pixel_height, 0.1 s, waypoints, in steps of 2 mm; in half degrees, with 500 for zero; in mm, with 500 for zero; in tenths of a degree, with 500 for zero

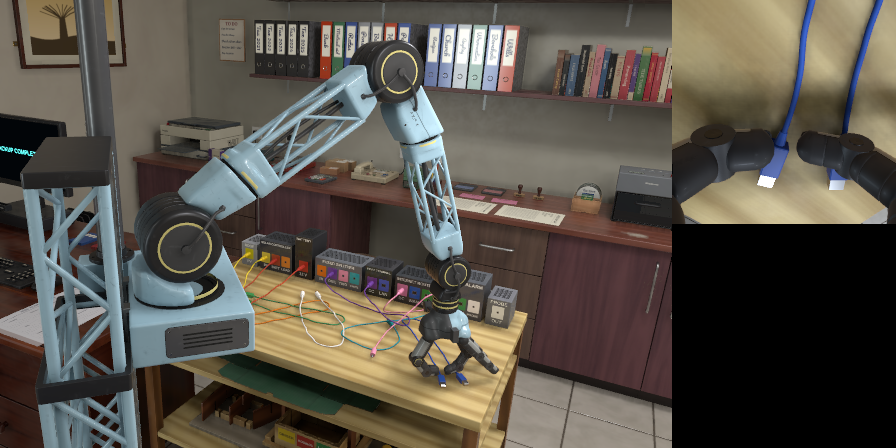R 283 753 1185, 4 100 1, 97 -4 24, 14, tips 0 -19 155, 30 125 156, 0 19 160, -30 124 158. Base. Camera 1565, 1 31 95, 100 -4 0

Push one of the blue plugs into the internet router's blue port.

R439376400500500500502t500498502i500499501m500500500r500501499 B500500500
